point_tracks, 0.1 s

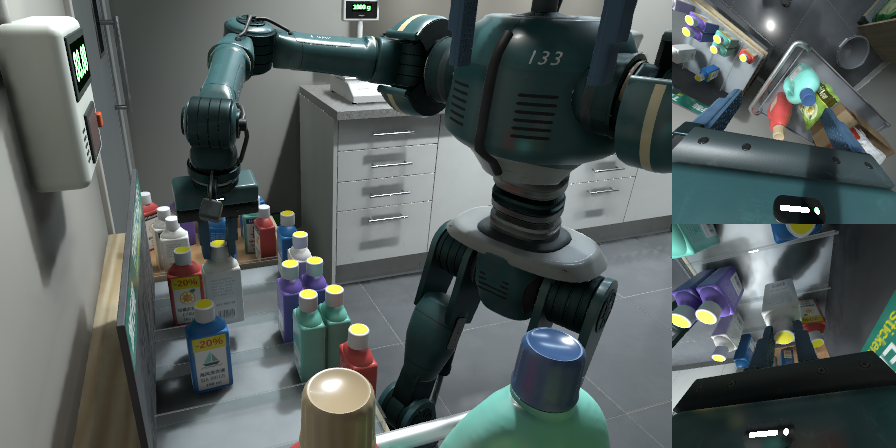R -177 36 767, -10 78 61, -93 14 -34, 26. L 150 -132 404, -2 91 42, 67 32 -67, 110. Base. Camera 529, 1 -91 -42
0: (214.0, 180.2, 0.693)
1: (232.8, 244.1, 0.775)
2: (202.1, 249.0, 0.759)
10: (553.3, -122.2, 0.354)
11: (607.8, 67.2, 0.361)
12: (455.8, 49.9, 0.448)
base: (0.000, 0.000, 0.000)

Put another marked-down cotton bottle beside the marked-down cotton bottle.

0: (216.2, 176.3, 0.706)
1: (240.0, 242.1, 0.780)
2: (216.3, 240.9, 0.782)
10: (553.5, -122.3, 0.354)
11: (607.9, 67.0, 0.361)
12: (455.9, 49.7, 0.448)
